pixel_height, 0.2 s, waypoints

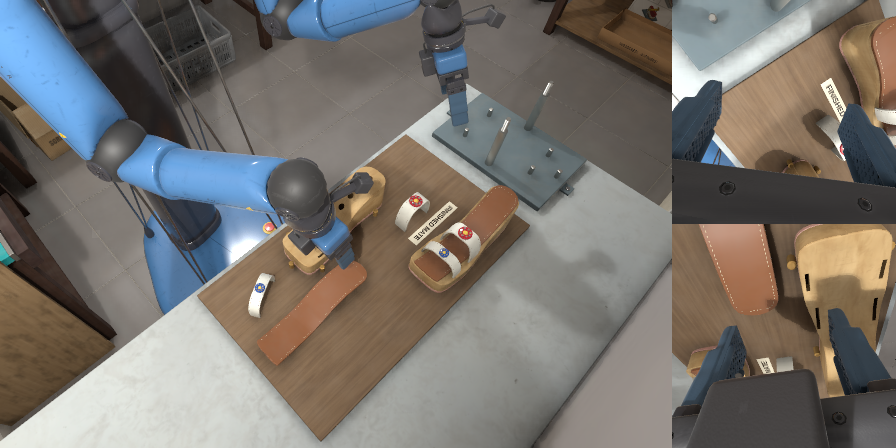R -6 689 377, 18 97 17, -69 0 72, 69. L 225 618 646, 30 94 -16, 3 -18 -98, 94. Camera 809, 0 85 52, 100 -1 0

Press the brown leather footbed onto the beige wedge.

R323269103498500503500 L453101191
